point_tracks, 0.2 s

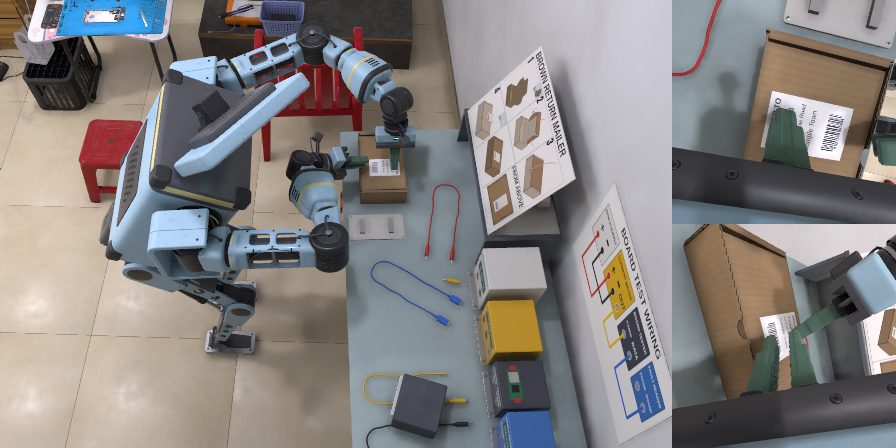R 77 -182 1926, 85 -11 52, 42 -45 -79, 12. L 172 -174 1944, 2 77 64, -100 2 1, 0. Base. Camera 1679, 0 -50 -87
0: (326.4, 163.6, 1.864)
1: (359.0, 163.7, 1.939)
2: (364.0, 157.9, 1.913)
10: (394.6, 129.0, 1.868)
11: (389.7, 164.0, 1.944)
12: (396.5, 163.8, 1.944)
base: (0.000, 0.000, 0.000)

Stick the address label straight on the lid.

0: (325.8, 165.8, 1.833)
1: (357.4, 167.5, 1.913)
2: (363.2, 161.9, 1.889)
10: (394.3, 128.0, 1.864)
11: (389.3, 163.1, 1.941)
12: (396.1, 162.9, 1.941)
